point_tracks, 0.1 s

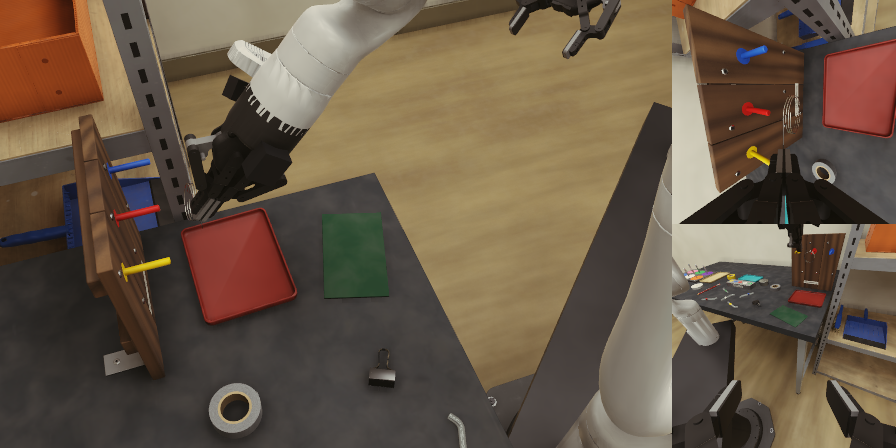R 303 -275 946, -57 82 7, -69 -52 50, 85. L -142 -26 715, -60 65 47, 74 22 63, 0. Camera 1607, -1 -63 -78
0: (590.2, -33.2, 0.938)
1: (572.9, 49.8, 0.920)
2: (511.8, 22.9, 0.973)
10: (266.4, 121.4, 0.658)
11: (215.2, 201.6, 0.722)
12: (199.6, 197.3, 0.709)

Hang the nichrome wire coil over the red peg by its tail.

0: (590.1, -33.1, 0.938)
1: (572.9, 49.8, 0.920)
2: (511.8, 23.0, 0.973)
10: (258.9, 122.5, 0.656)
11: (207.9, 202.7, 0.719)
12: (192.1, 198.3, 0.707)
